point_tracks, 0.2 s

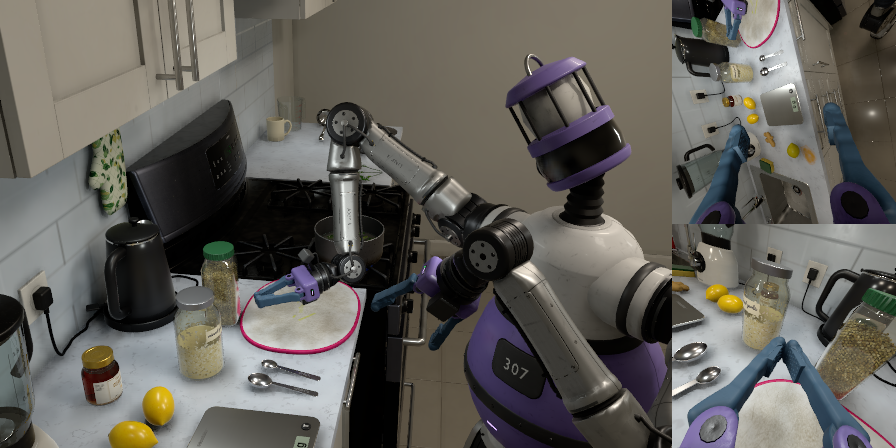R -163 164 1387, -91 31 -27, -38 -38 84, 0. L 109 145 960, -47 54 70, 82 57 11, 92. Camera 828, 0 -91 -41
0: (310.8, 279.8, 1.420)
1: (261.4, 300.5, 1.379)
2: (258.8, 296.1, 1.395)
10: (455.2, 281.4, 0.876)
11: (437.0, 339.8, 0.966)
12: (377.3, 298.9, 0.954)

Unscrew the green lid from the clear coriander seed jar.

0: (311.4, 280.1, 1.425)
1: (263.2, 303.7, 1.372)
2: (257.1, 290.3, 1.424)
10: (455.1, 281.4, 0.877)
11: (436.9, 339.6, 0.966)
12: (377.1, 298.9, 0.954)
